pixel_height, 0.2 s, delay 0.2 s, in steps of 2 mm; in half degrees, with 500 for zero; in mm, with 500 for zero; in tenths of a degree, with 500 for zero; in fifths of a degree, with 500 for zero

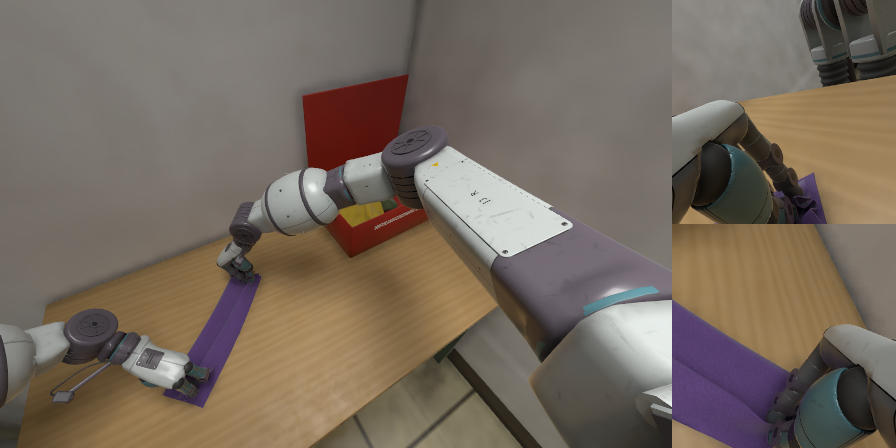R -289 719 474, 23 97 -4, -95 24 18, 0, tips 23 46 154, 32 63 155, 6 59 152. L -344 720 166, 23 97 -3, -96 23 14, 0, tips 19 -47 153, 34 -60 154, 4 -60 154. Base. Head -12 45. Camera 1546, 0 71 71, 100 0 0

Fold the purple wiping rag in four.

R247277412503500514500t503532487i496478490m501496498 L193385412502500513500t505469487i495517491m502509495 B500500500
